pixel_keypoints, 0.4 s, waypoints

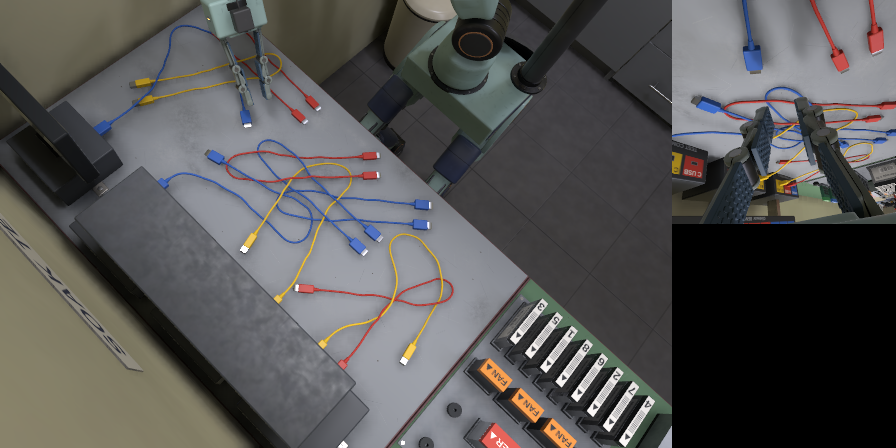R -156 -260 994, 15 76 64, 88 -40 26, 26. Base. Camera 1786, 12 -32 -94

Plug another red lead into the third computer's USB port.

R437222514453312519469292521
